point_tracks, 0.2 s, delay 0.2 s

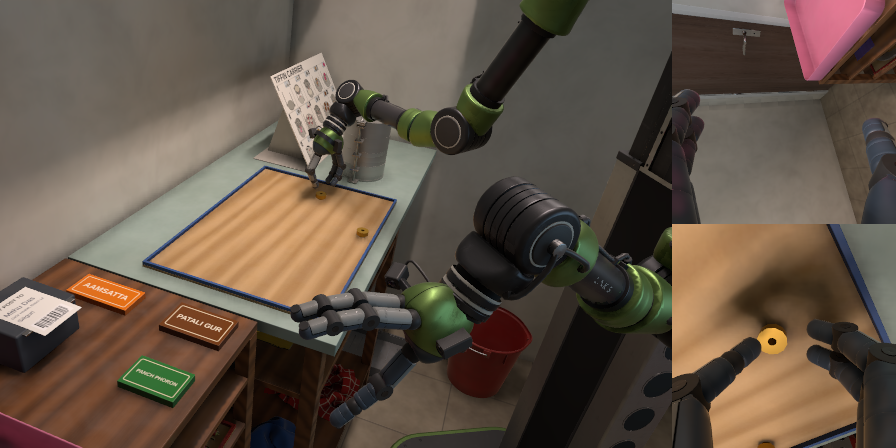R -34 -116 1441, -12 86 49, 75 -25 62, 36, tips 0 -27 145, 12 27 146, -12 26 146. L -7 140 504, -90 38 -20, 20 78 59, 126, tips 0 75 145, 12 -74 147, -12 -74 147. Base. Camera 663, 12 -86 -49
0: (327.6, 139.2, 1.382)
1: (314.8, 182.6, 1.423)
2: (330.5, 178.5, 1.458)
3: (0.000, -0.027, 0.145)
4: (0.012, 0.027, 0.146)
5: (-0.012, 0.026, 0.146)
10: (436.6, 318.0, 0.527)
11: (342.3, 413.6, 0.547)
12: (310.5, 318.3, 0.461)
13: (0.000, 0.075, 0.145)
14: (0.012, -0.074, 0.147)
15: (-0.012, -0.074, 0.147)
base: (0.000, 0.000, 0.000)

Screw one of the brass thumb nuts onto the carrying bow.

0: (326.0, 140.6, 1.368)
1: (313.1, 184.4, 1.410)
2: (329.0, 180.2, 1.445)
5: (-0.012, 0.025, 0.146)
10: (436.6, 318.2, 0.527)
11: (342.1, 413.7, 0.547)
12: (310.4, 318.5, 0.460)
